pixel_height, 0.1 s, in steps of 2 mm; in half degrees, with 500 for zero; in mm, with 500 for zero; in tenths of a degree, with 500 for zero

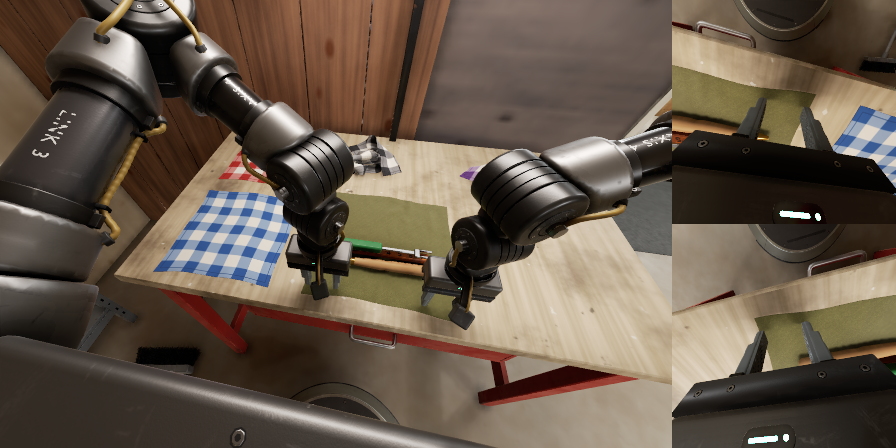R 206 483 201, 0 100 0, -98 0 19, 49. L -29 483 248, 0 100 0, -99 0 17, 48. Base. Camera 1338, 0 77 64, 100 0 0

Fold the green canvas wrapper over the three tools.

R440301427500499500500 L321279427500501500500 B500500500
